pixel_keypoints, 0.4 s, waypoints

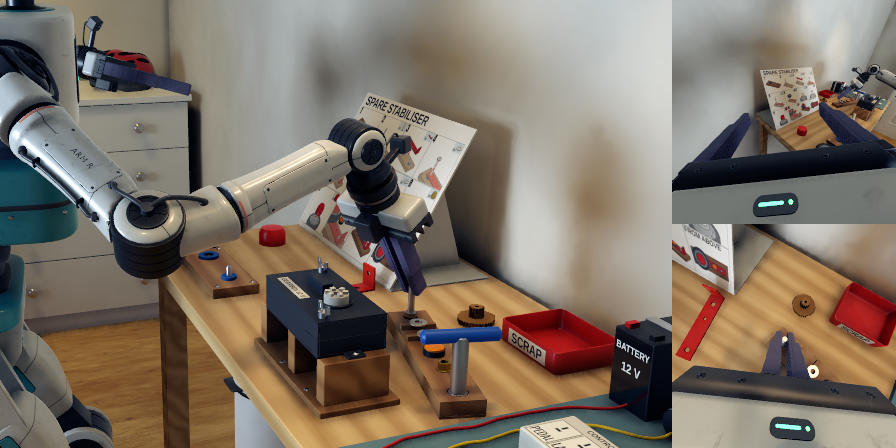R 113 87 1430, 33 74 59, 72 21 -67, 9. L -338 -283 1980, 92 28 -27, -29 2 -96, 128. Base. Camera 560, 2 -96 -28

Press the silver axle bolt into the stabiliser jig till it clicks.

R525445511544533509555537514 L284271500 B500500500
